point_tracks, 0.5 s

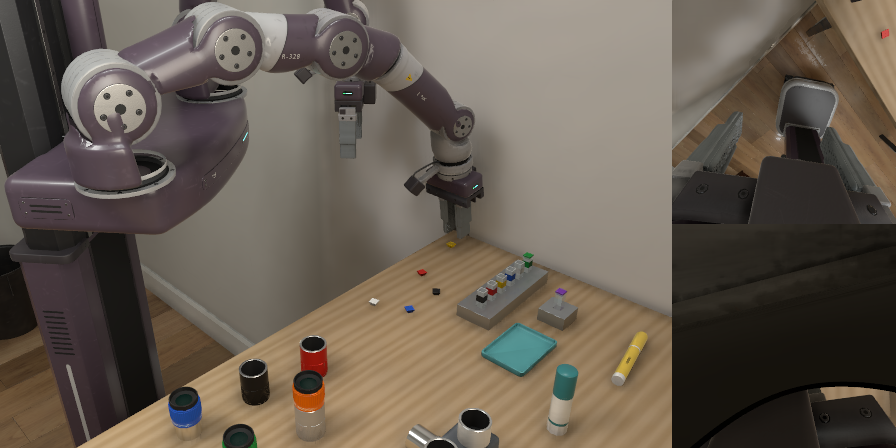R 227 6 1205, 15 81 56, 66 34 -67, 21. L 29 -157 1212, 2 88 47, -13 47 -87, 94. Camera 615, -2 -88 -47
0: (452.5, 171.5, 1.138)
1: (447.0, 222.5, 1.219)
2: (464.2, 229.9, 1.191)
10: (349.8, 77.9, 1.156)
11: (346.9, 151.6, 1.162)
12: (353.7, 130.3, 1.262)

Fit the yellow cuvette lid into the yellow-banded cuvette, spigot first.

0: (451.3, 177.3, 1.143)
1: (446.0, 227.6, 1.224)
2: (463.1, 235.1, 1.197)
10: (349.7, 78.0, 1.156)
11: (346.9, 151.6, 1.163)
12: (353.6, 130.3, 1.262)
